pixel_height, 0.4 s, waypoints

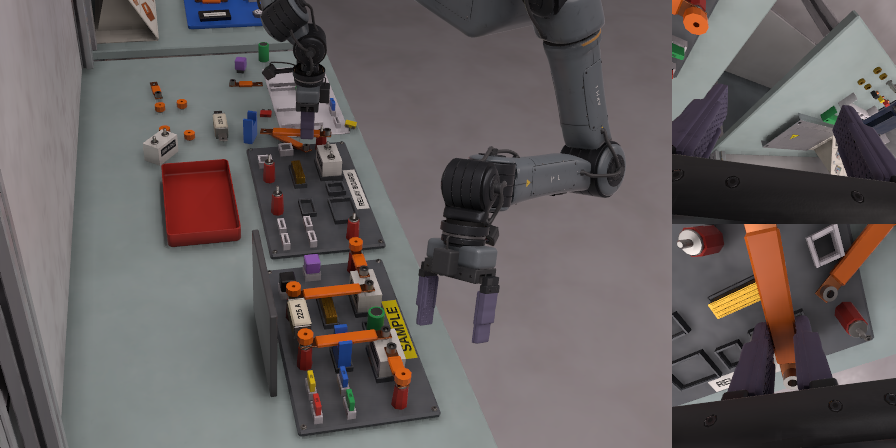R -20 985 1602, 0 100 0, 3 0 100, 22. L 209 861 873, -7 86 -51, 67 -34 -66, 94. Base. Camera 1098, 3 61 79, 100 -5 0

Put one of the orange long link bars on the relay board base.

R312142105500473500478 L451324237500500500500 B500500500
